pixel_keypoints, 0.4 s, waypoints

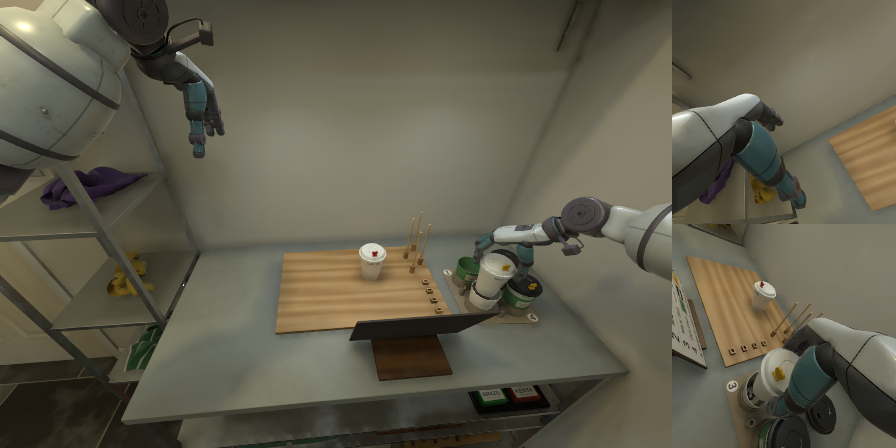R 475 124 778, 1 81 59, -68 -43 59, 84, tips 22 5 154, 34 111 155, 9 108 154. L -277 -186 575, 0 81 58, 12 58 -81, 119, tips 22 14 152, 30 -130 154, 6 -130 154. Base. Camera 747, 0 -81 -58

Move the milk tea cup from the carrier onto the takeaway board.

R657500478658562483627539474t500509500i500496500m500496500 L355276500 B500500500
